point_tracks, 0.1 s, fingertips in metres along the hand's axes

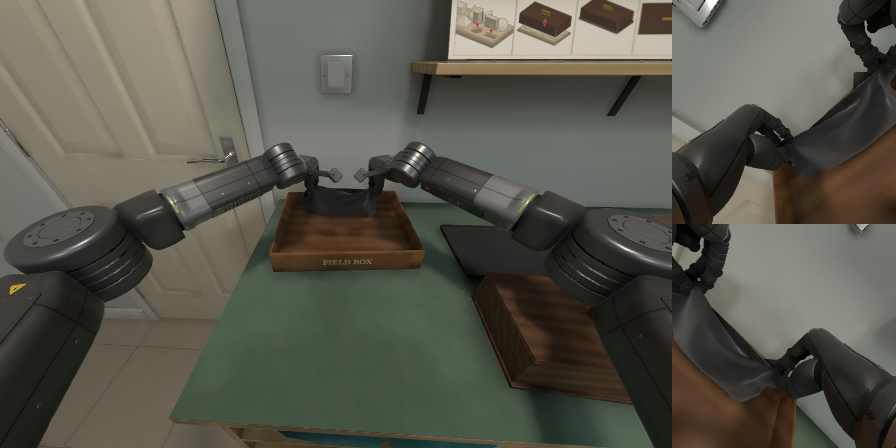R 115 -114 674, -1 47 88, -23 -86 46, 0, tips 17 33 124, 23 48 125, 6 47 126, -10 43 56, -21 42 51. L -73 -112 666, -1 47 88, -18 87 -46, 0, tips 17 -43 122, 24 -57 126, 3 -49 123, -10 -43 56, -22 -42 51. Base. Head 0 26. Camera 412, 0 -81 -59
0: (380.8, 155.8, 0.568)
1: (374.2, 187.8, 0.670)
2: (372.1, 182.6, 0.679)
3 thumb: (0.017, 0.033, 0.124)
4 index: (0.023, 0.048, 0.125)
5 middle: (0.006, 0.047, 0.126)
6 ring: (-0.010, 0.043, 0.056)
7 little: (-0.021, 0.042, 0.051)
10: (306.5, 155.8, 0.560)
11: (309.7, 188.1, 0.662)
12: (311.2, 182.7, 0.671)
13 thumb: (0.017, -0.043, 0.122)
14 index: (0.024, -0.057, 0.126)
15 middle: (0.003, -0.049, 0.123)
16 ring: (-0.010, -0.043, 0.056)
17 little: (-0.022, -0.042, 0.051)
base: (0.000, 0.000, 0.000)
head: (0.001, 0.449)

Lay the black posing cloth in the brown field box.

0: (381.5, 162.1, 0.566)
1: (374.7, 193.3, 0.667)
2: (372.6, 188.0, 0.676)
3 thumb: (0.019, 0.064, 0.111)
4 index: (0.018, 0.033, 0.118)
5 middle: (0.004, 0.032, 0.116)
6 ring: (-0.010, 0.044, 0.056)
7 little: (-0.021, 0.042, 0.052)
10: (306.5, 162.6, 0.558)
11: (309.7, 194.0, 0.660)
12: (311.2, 188.5, 0.669)
13 thumb: (0.019, -0.066, 0.111)
14 index: (0.020, -0.039, 0.119)
15 middle: (0.005, -0.041, 0.118)
16 ring: (-0.010, -0.044, 0.056)
17 little: (-0.021, -0.042, 0.051)
